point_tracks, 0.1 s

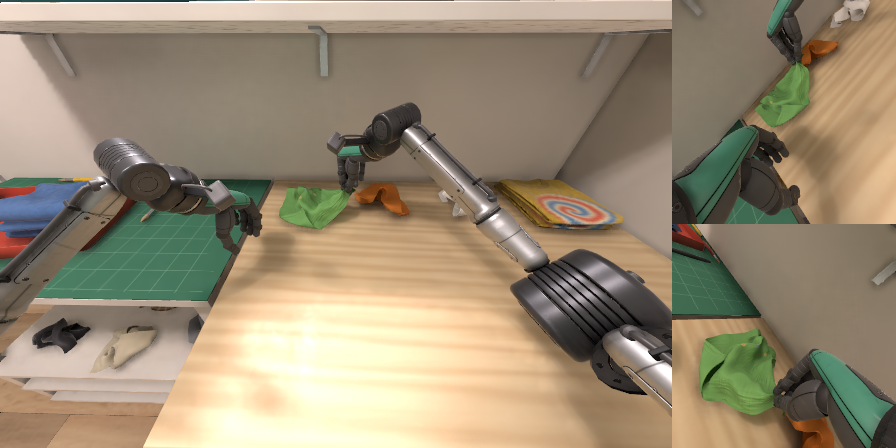R 27 -95 567, -6 69 72, -45 -66 60, 0, tips 15 39 125, 21 51 126, 2 49 126, -13 47 122, -28 49 109. L -185 31 455, 1 79 62, -35 58 -73, 42, tips 15 -18 124, 21 -75 125, 4 -75 125, -12 -76 121, -28 -78 110. Base. Head 0 20. Camera 371, 0 -79 -62
0: (351.0, 139.8, 0.480)
1: (347.5, 187.5, 0.561)
2: (343.7, 183.1, 0.572)
3: (0.015, 0.039, 0.125)
4: (0.021, 0.051, 0.126)
5: (0.002, 0.049, 0.126)
6: (-0.013, 0.047, 0.122)
7: (-0.028, 0.049, 0.109)
10: (225.5, 185.9, 0.381)
11: (233.5, 248.5, 0.432)
12: (253.2, 229.2, 0.478)
13: (0.015, -0.018, 0.124)
14: (0.021, -0.075, 0.125)
15: (0.004, -0.075, 0.125)
16: (-0.012, -0.076, 0.121)
17: (-0.028, -0.078, 0.110)
base: (0.000, 0.000, 0.000)
head: (0.001, 0.350)

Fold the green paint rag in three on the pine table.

0: (356.1, 132.8, 0.444)
1: (349.3, 182.8, 0.530)
2: (345.2, 177.7, 0.541)
3: (0.019, 0.072, 0.108)
4: (0.018, 0.031, 0.117)
5: (0.005, 0.038, 0.120)
7: (-0.028, 0.050, 0.109)
10: (225.6, 186.0, 0.381)
11: (233.6, 248.5, 0.433)
12: (253.2, 229.2, 0.478)
15: (0.004, -0.074, 0.125)
head: (0.001, 0.352)
